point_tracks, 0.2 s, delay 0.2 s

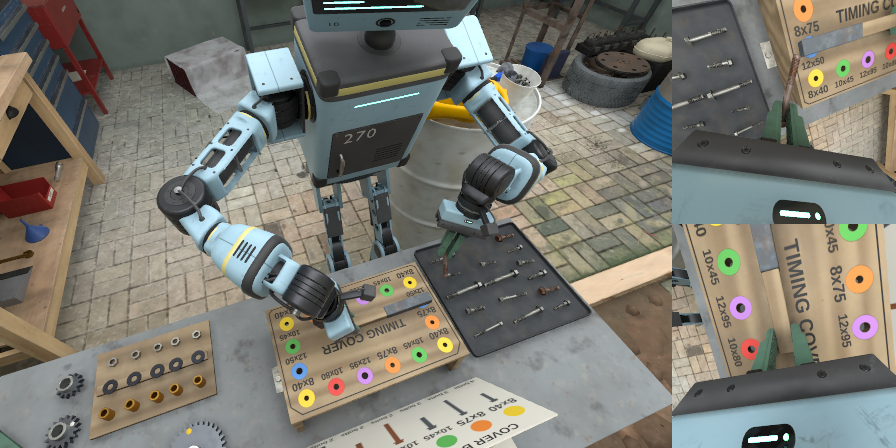R 34 217 734, 39 49 78, 33 72 -62, 21. L 260 66 790, -24 79 57, -96 -27 -3, 9. Base. Camera 838, -2 -64 -77
0: (328.5, 305.3, 0.640)
1: (347.1, 313.4, 0.746)
2: (353.8, 330.1, 0.721)
10: (468.2, 209.7, 0.722)
11: (439.0, 249.1, 0.790)
12: (450.5, 252.3, 0.791)
base: (0.000, 0.000, 0.000)

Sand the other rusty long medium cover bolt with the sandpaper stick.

0: (328.5, 305.3, 0.641)
1: (348.7, 317.6, 0.740)
2: (352.0, 325.9, 0.728)
10: (441.6, 226.5, 0.704)
11: (417.1, 269.2, 0.763)
12: (424.9, 269.8, 0.768)
